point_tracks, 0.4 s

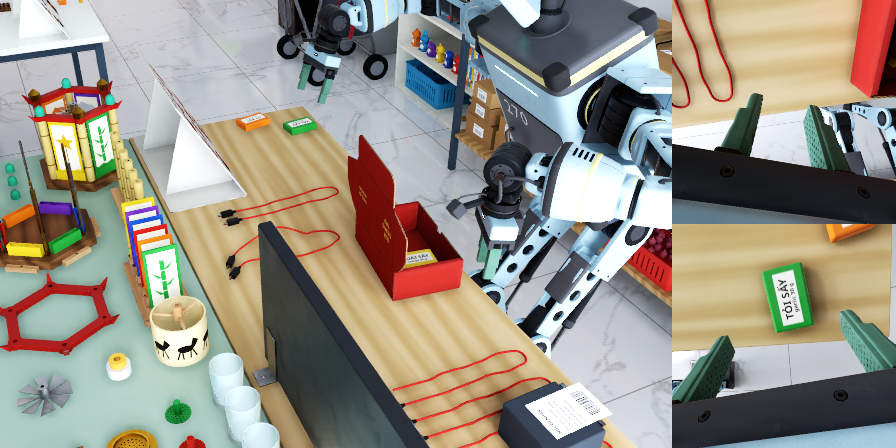R -68 -371 2110, -30 88 37, -54 -48 70, 100. L 278 75 1387, -7 82 56, -5 -57 82, 40. Base. Camera 987, 1 -83 -56
0: (323.3, 50.0, 2.065)
1: (322.0, 98.8, 2.068)
2: (300.1, 83.8, 2.152)
10: (497.4, 209.2, 1.320)
11: (481.4, 253.5, 1.412)
12: (488.5, 273.4, 1.362)
base: (0.000, 0.000, 0.000)

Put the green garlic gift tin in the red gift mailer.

0: (322.8, 56.4, 2.078)
1: (321.6, 104.9, 2.080)
2: (299.6, 89.7, 2.164)
10: (497.4, 209.3, 1.320)
11: (481.4, 253.6, 1.412)
12: (488.5, 273.5, 1.362)
